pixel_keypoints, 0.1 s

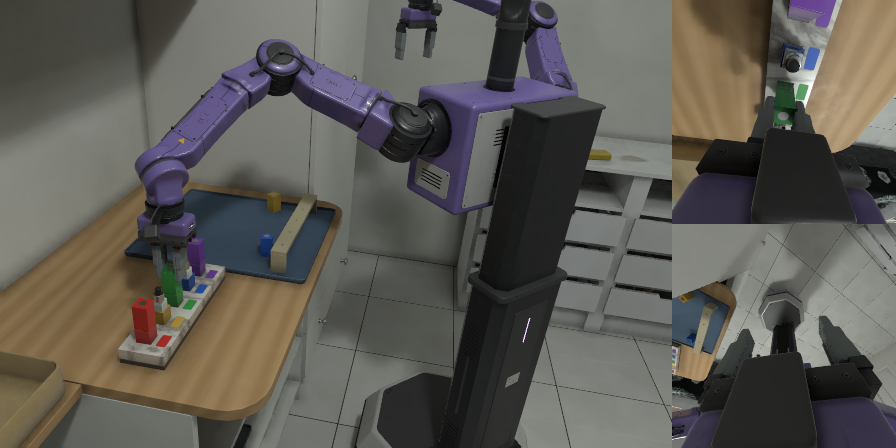R 222 -486 1588, -6 89 46, 84 -20 51, 94. L -321 92 1081, -6 89 46, 98 14 -14, 28. Base. Camera 704, 6 -89 -46

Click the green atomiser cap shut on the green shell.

R582179500 L332492504346576504327571503 B500500500
